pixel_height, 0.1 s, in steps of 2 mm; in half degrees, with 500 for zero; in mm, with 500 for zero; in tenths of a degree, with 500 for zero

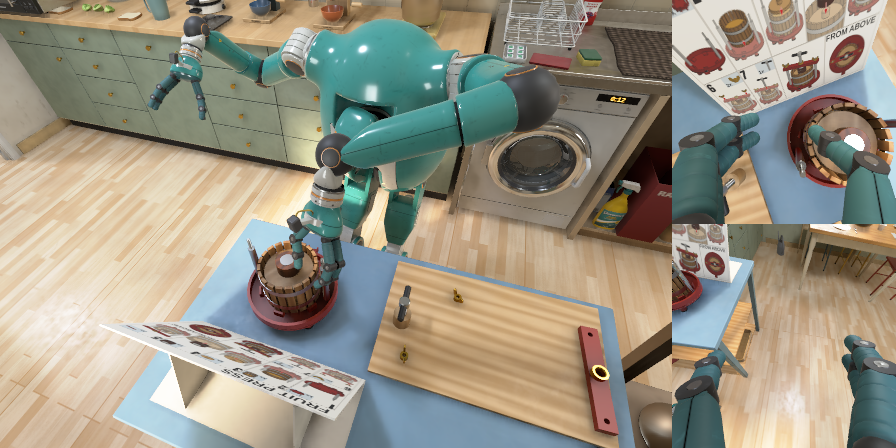R -480 517 948, -26 65 -72, -96 -16 21, 126, tips 0 -75 146, 12 74 147, -12 74 147. L -76 578 411, -26 88 -40, -71 11 70, 53, tips 0 36 145, 12 -35 146, -12 -35 146. Base. Camera 1581, -3 73 68, 100 5 0

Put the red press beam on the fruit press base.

R177108532 L325287503489495502501t500500500i500500500m500500500 B500500500
